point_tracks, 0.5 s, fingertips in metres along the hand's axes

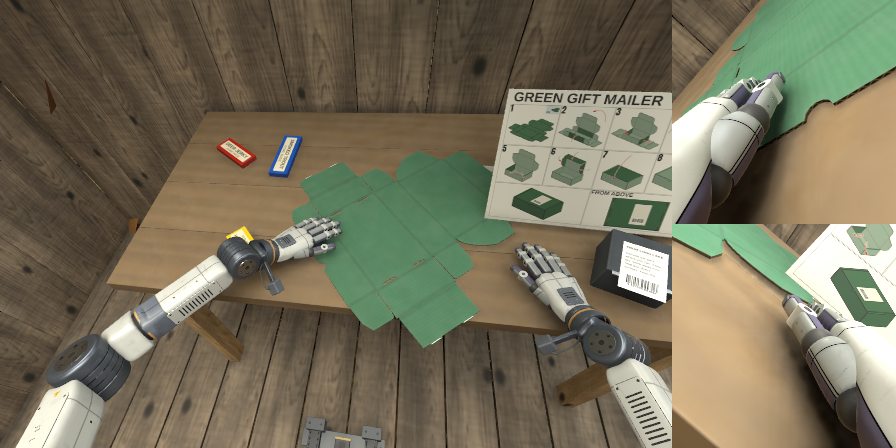R 440 157 806, 0 23 97, -14 -96 23, 29, tips 56 104 74, 27 144 97, 5 153 102, -18 145 97, -40 123 85. L -60 87 915, 32 40 86, -72 69 -6, 30, tips 55 -104 74, 27 -143 97, 5 -154 101, -18 -144 98, -40 -123 85. Base. Camera 1533, -10 -60 -80
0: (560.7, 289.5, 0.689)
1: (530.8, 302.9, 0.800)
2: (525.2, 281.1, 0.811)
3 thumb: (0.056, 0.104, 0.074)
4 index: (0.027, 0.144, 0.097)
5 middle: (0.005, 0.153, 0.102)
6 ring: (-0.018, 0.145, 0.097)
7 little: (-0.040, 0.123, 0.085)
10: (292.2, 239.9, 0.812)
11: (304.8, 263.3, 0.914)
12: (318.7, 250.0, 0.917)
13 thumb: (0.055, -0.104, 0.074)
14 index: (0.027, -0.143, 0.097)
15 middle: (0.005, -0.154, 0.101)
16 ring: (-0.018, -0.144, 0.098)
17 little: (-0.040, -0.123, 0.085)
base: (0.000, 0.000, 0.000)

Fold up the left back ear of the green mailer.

0: (560.2, 289.0, 0.691)
1: (530.5, 302.6, 0.802)
2: (524.8, 280.9, 0.813)
5 middle: (0.004, 0.153, 0.102)
6 ring: (-0.017, 0.146, 0.097)
7 little: (-0.040, 0.123, 0.086)
10: (293.8, 241.4, 0.824)
11: (306.3, 264.4, 0.924)
12: (316.0, 255.5, 0.928)
14 index: (0.026, -0.141, 0.100)
15 middle: (0.004, -0.138, 0.116)
16 ring: (-0.017, -0.141, 0.102)
17 little: (-0.040, -0.122, 0.085)
